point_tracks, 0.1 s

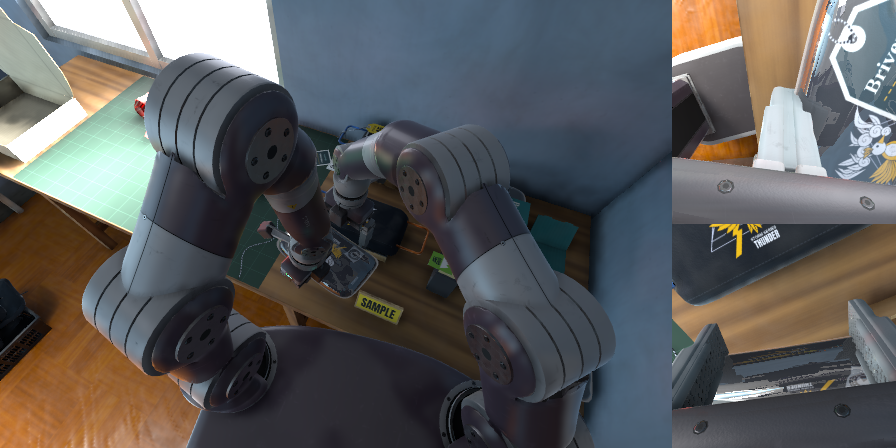R 23 18 766, -4 59 81, 77 53 -34, 94. L -68 110 706, -13 44 89, 63 -65 42, 0. Base. Camera 777, 0 -54 -84
0: (348.7, 197.4, 0.669)
1: (326.2, 217.8, 0.786)
2: (364.3, 244.0, 0.747)
10: (306.4, 254.1, 0.599)
11: (306.7, 270.8, 0.710)
12: (300.5, 277.4, 0.702)
base: (0.000, 0.000, 0.000)

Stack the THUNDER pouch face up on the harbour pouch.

0: (362.6, 201.1, 0.659)
1: (339.2, 219.3, 0.779)
2: (373.9, 250.4, 0.733)
10: (314.0, 253.2, 0.595)
11: (313.8, 267.3, 0.708)
12: (306.7, 273.1, 0.701)
